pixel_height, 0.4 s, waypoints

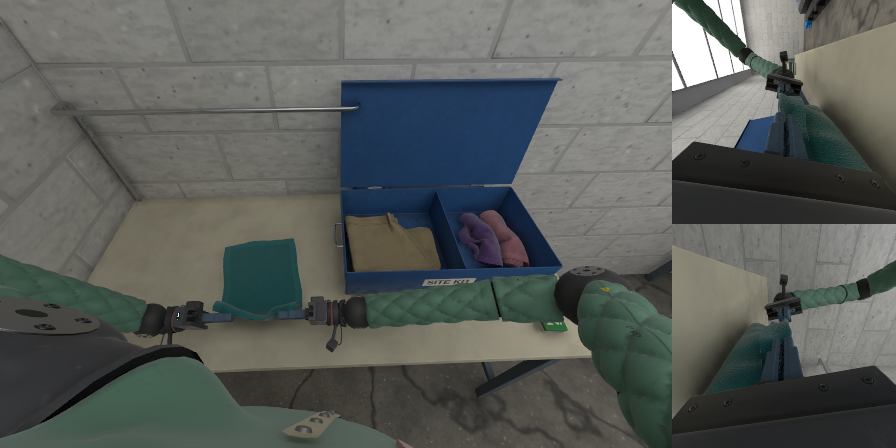R -144 751 319, -100 0 -4, 2 -97 -26, 4. L -292 751 312, 100 0 4, -1 96 27, 4. Base. Head 20 49. Camera 861, 0 76 65, 100 0 0

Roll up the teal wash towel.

R281310116537500501501 L227312116536500501501 B500500500
